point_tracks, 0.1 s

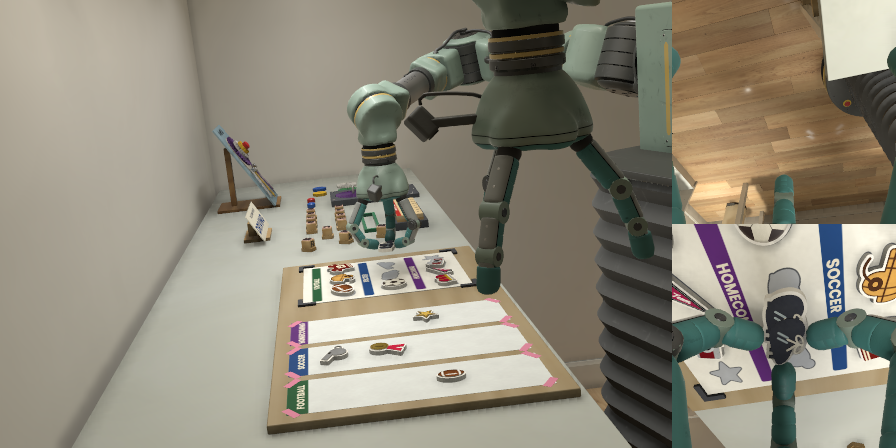R 92 40 1462, 11 97 22, -75 -6 66, 31, tips 0 -24 132, 22 13 132, -18 10 133. L 171 21 701, 12 97 22, -32 -17 93, 142, tips 0 82 147, 71 -41 147, -71 -41 147. Base. Camera 1251, -11 -97 -22
0: (380.6, 178.5, 1.435)
1: (399.2, 246.6, 1.445)
2: (376.3, 244.4, 1.478)
3: (0.000, -0.024, 0.132)
4: (0.022, 0.013, 0.132)
5: (-0.018, 0.010, 0.133)
10: (529.0, 106.0, 0.675)
11: (490.3, 230.9, 0.777)
12: (597.4, 270.0, 0.626)
13: (0.000, 0.082, 0.147)
14: (0.071, -0.041, 0.147)
15: (-0.071, -0.041, 0.147)
base: (0.000, 0.000, 0.000)

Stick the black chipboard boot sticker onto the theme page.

0: (383.0, 196.8, 1.444)
1: (398.0, 264.0, 1.458)
2: (381.9, 262.2, 1.482)
3: (0.000, -0.021, 0.131)
4: (0.020, 0.009, 0.130)
5: (-0.018, 0.010, 0.132)
10: (529.0, 106.1, 0.675)
11: (490.2, 230.9, 0.777)
12: (597.3, 270.2, 0.626)
